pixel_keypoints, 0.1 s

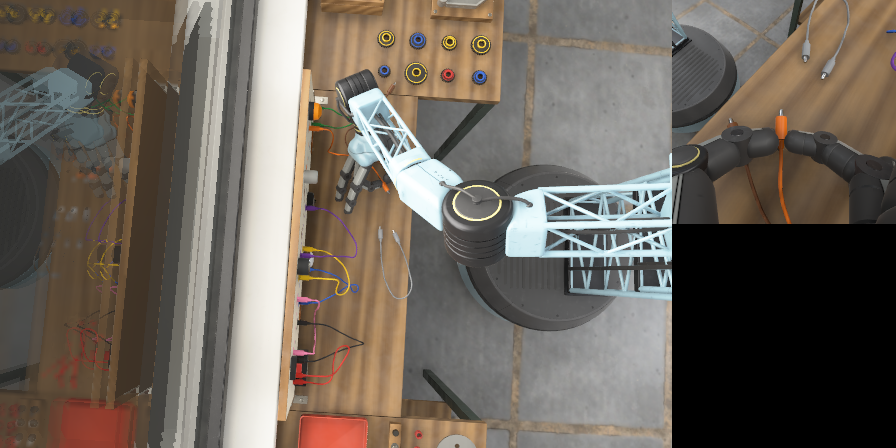R 120 -103 1447, 26 69 67, -87 47 -15, 4, tips 0 -17 158, 30 115 164, 0 10 160, -30 112 166. Base. Camera 1467, 1 -9 -100

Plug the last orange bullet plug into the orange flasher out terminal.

R535384500548437500542441500t500507497i500492505m500490495r500494504 B500500500
